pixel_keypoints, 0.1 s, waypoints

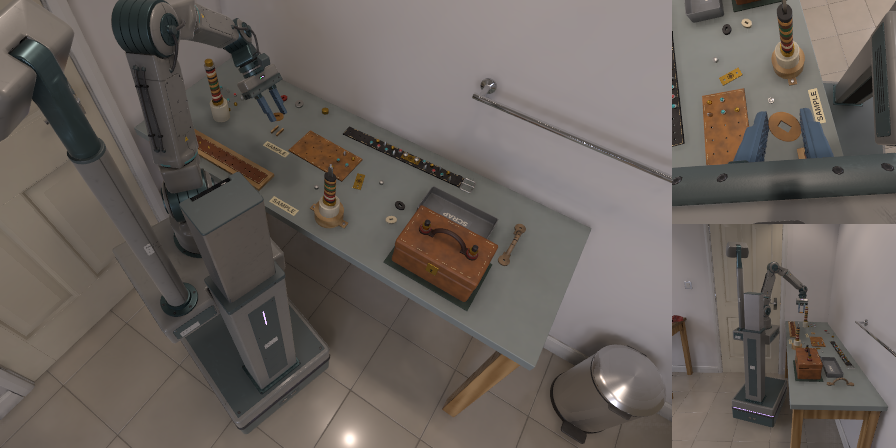R -165 -310 1226, 44 79 43, -67 60 -44, 32. Base. Camera 1118, 3 -57 -82

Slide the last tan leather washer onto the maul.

R427280490452337486440346490 B500500500
